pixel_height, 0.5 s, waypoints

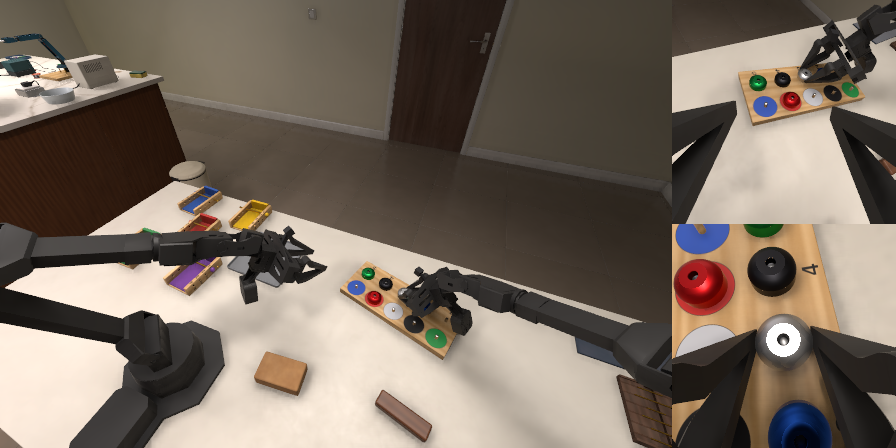R 185 644 462, -43 78 44, 71 0 70, 37. L -47 484 434, 77 56 31, 47 -18 -86, 66. Camera 677, 0 66 76, 100 0 0

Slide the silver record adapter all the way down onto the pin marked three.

R405294029500500500515 L314260193500500500500
